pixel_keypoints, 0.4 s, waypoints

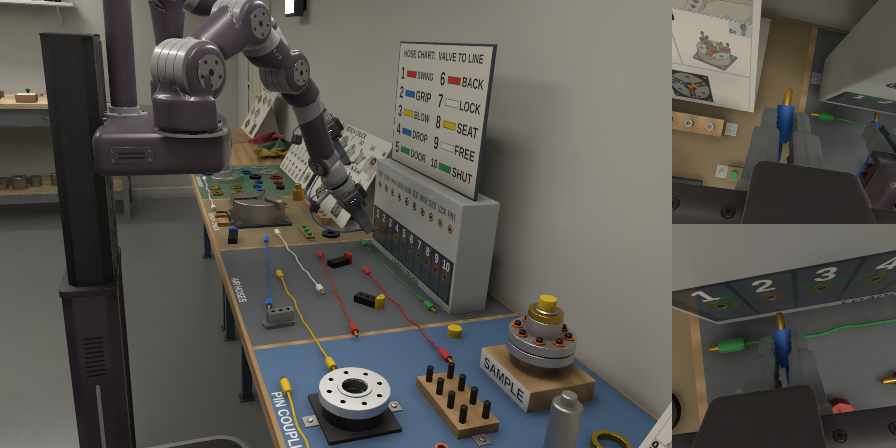R 83 7 1484, 51 74 43, 32 30 -90, 13. L 20 -186 1581, 49 75 44, 32 31 -89, 13. Base. Camera 550, 4 -95 -31

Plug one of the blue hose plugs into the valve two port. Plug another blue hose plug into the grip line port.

R511448504530498500533501508 L485351500507403504505402496 B500500500
